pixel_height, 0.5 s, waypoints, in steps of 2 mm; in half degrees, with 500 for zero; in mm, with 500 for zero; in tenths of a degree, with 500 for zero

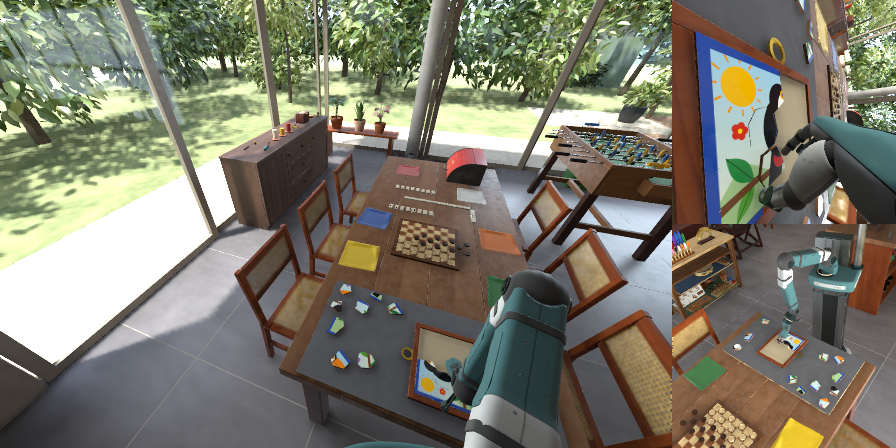R 434 942 344, 52 85 -9, -10 16 98, 36, tips 16 12 124, 15 82 126, 6 44 67. Base. Camera 1744, 0 61 80, 100 0 0

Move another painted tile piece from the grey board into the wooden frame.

R469381402495501500501t499500500i500501500m500500507 B500500500
